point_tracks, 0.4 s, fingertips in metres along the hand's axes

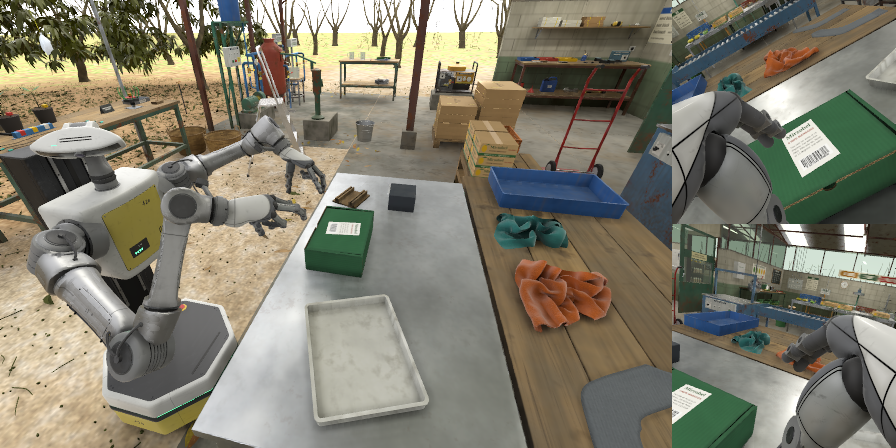R -140 -6 778, 40 39 83, 90 -34 -27, 104, tips 9 -10 133, 26 113 135, 7 112 136, -11 44 71. L -109 -116 1054, 10 92 37, -96 0 27, 104, tips 9 10 133, 25 -113 135, 7 -113 135, -11 -43 71. Base. Camera 679, -1 -84 -55
0: (250.0, 199.0, 0.678)
1: (259.4, 228.8, 0.795)
2: (301.0, 212.3, 0.761)
3 thumb: (0.009, -0.010, 0.133)
4 index: (0.026, 0.113, 0.135)
5 middle: (0.007, 0.112, 0.136)
6 ring: (-0.011, 0.044, 0.071)
10: (298.0, 153.9, 1.010)
11: (286.6, 189.6, 1.071)
12: (320.3, 188.5, 1.037)
13 thumb: (0.009, 0.010, 0.133)
14 index: (0.025, -0.113, 0.135)
15 middle: (0.007, -0.113, 0.135)
16 ring: (-0.011, -0.043, 0.071)
base: (0.000, 0.000, 0.000)

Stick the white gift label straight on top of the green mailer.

done
